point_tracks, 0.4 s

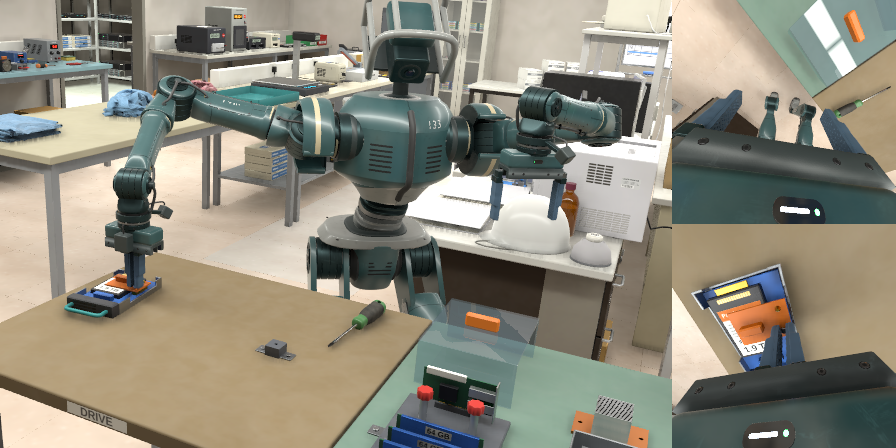R -418 119 1495, -6 95 30, 93 16 -33, 7. L 360 -21 1376, -6 95 31, -98 0 -22, 110. Base. Camera 640, 6 -95 -31
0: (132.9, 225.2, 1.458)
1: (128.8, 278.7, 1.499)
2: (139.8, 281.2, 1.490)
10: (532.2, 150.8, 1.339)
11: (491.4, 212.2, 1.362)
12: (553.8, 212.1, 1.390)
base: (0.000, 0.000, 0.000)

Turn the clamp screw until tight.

0: (132.8, 226.1, 1.459)
1: (134.5, 279.0, 1.504)
2: (134.1, 282.7, 1.486)
10: (532.1, 150.8, 1.339)
11: (491.3, 212.2, 1.362)
12: (553.7, 212.1, 1.390)
